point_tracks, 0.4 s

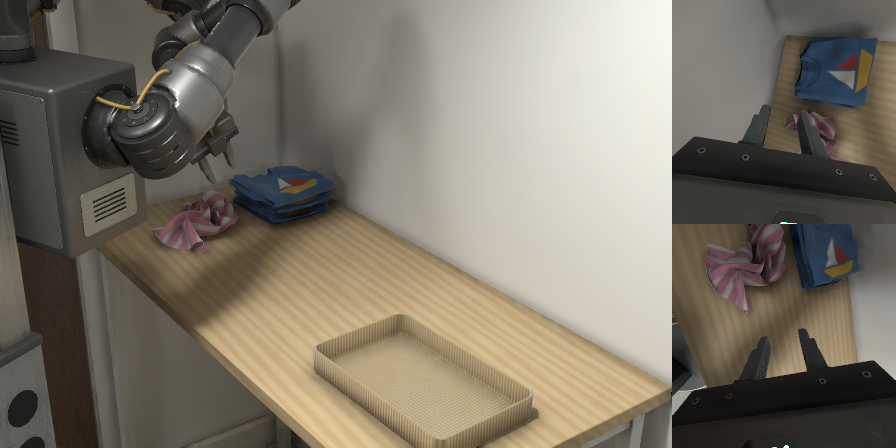R -227 -108 1883, 19 62 76, 76 -58 29, 40. L -259 -271 2097, 9 60 80, 53 65 -55, 39. Base. Camera 867, 0 -91 -41
0: (201.5, 125.3, 1.792)
1: (207.4, 176.8, 1.875)
2: (231.8, 159.5, 1.892)
10: (205.8, 59.0, 2.002)
11: (222.9, 107.1, 2.081)
12: (210.3, 91.6, 2.113)
base: (0.000, 0.000, 0.000)

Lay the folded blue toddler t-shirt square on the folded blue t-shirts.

0: (201.5, 125.3, 1.793)
1: (207.3, 176.7, 1.875)
2: (231.8, 159.4, 1.892)
10: (218.2, 72.4, 2.030)
11: (239.9, 117.4, 2.109)
12: (227.1, 102.7, 2.143)
